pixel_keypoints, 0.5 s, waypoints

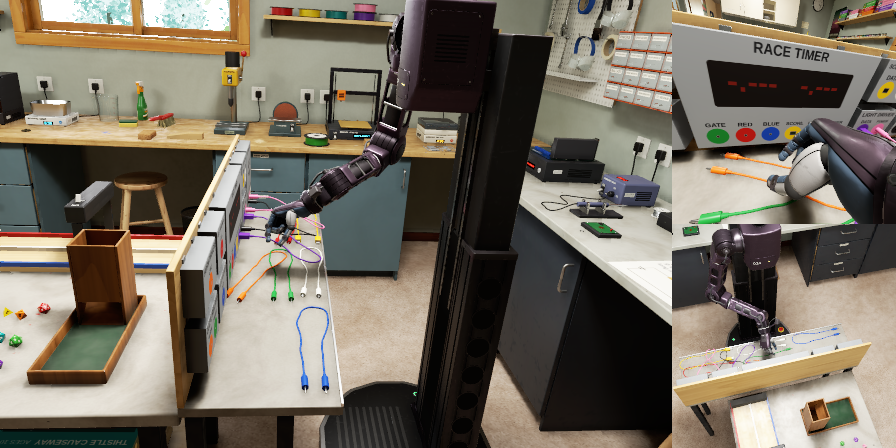R -151 39 1215, -33 94 -13, -89 -26 37, 11, tips 12 22 105, 13 56 106, 5 36 62, -8 34 55, -18 33 50. Base. Camera 611, 6 -93 -38

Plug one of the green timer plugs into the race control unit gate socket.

R448477482447551478430547470t500500500i500500500m500500500r500500499l500500500 B500500500
